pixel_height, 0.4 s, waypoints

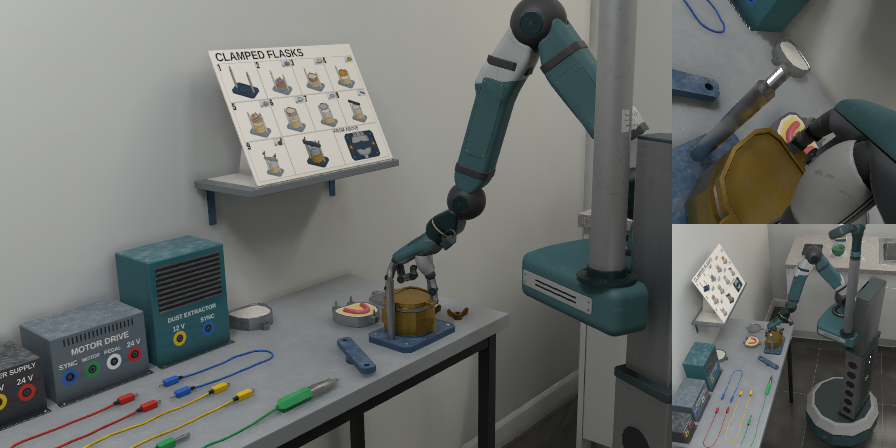R 135 524 1522, 0 100 4, -89 -2 46, 59, tips 15 -4 125, 15 96 125, 6 45 63. Base. Camera 615, -1 23 97, 100 4 0

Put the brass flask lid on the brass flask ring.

R410298082500501501485t502544497i503455495m500500500 B500500500
